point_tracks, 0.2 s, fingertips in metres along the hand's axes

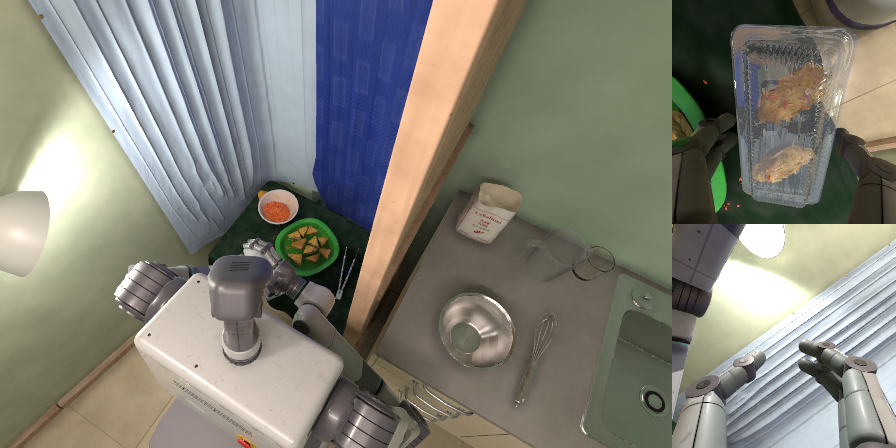R -238 74 1106, -81 -59 5, 47 -68 -56, 36, tips 0 -29 146, 12 24 146, -12 24 147. L -273 211 1671, 5 43 90, -88 44 -16, 106, tips 0 62 145, 12 -61 147, -12 -61 147. Camera 1605, 5 -47 -88
0: (282.4, 277.1, 1.101)
1: (243.0, 257.2, 1.122)
2: (250.2, 243.8, 1.091)
3 thumb: (0.000, -0.029, 0.146)
4 index: (0.012, 0.024, 0.146)
5 middle: (-0.012, 0.024, 0.147)
10: (261.6, 265.2, 1.562)
11: (253.5, 282.2, 1.660)
12: (281.7, 267.9, 1.681)
13 thumb: (0.000, 0.062, 0.145)
14 index: (0.012, -0.061, 0.147)
15 middle: (-0.012, -0.061, 0.147)

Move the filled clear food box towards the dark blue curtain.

0: (282.5, 276.4, 1.101)
1: (243.4, 256.5, 1.123)
2: (249.8, 243.8, 1.092)
3 thumb: (0.000, -0.027, 0.146)
4 index: (0.012, 0.023, 0.146)
5 middle: (-0.012, 0.023, 0.147)
10: (261.5, 265.2, 1.562)
11: (254.2, 281.8, 1.661)
12: (281.0, 268.2, 1.680)
13 thumb: (0.000, 0.055, 0.145)
14 index: (0.012, -0.056, 0.147)
15 middle: (-0.012, -0.056, 0.147)
